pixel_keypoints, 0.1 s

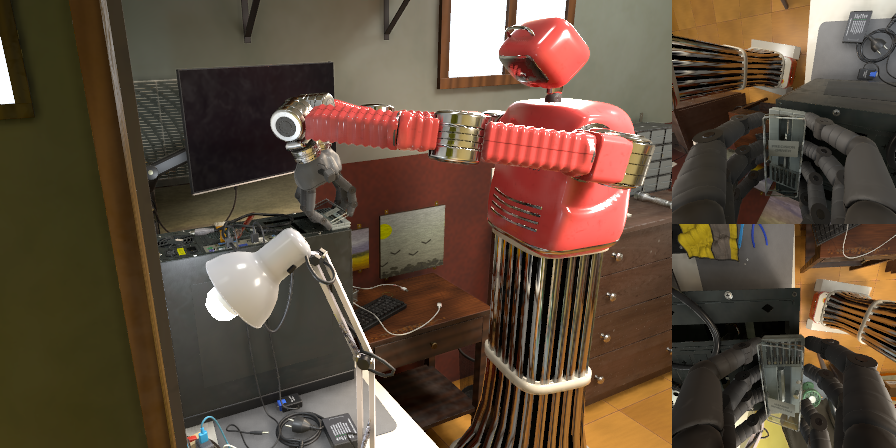R -27 -30 1222, 8 96 28, 91 -19 36, 44, tips 19 -30 146, 18 30 146, -18 30 147, -18 -30 147. L -2 -20 1154, 36 81 46, -83 50 -23, 39, tips 19 28 146, 18 -27 146, -18 -28 146, -18 28 146. Camera 758, -3 -95 -31

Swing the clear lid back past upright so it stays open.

R483405500474484499501476501t500498499i500502499m500501499r500499499 L478416500490493501506477499t499474491i499539482m499538482r499463485
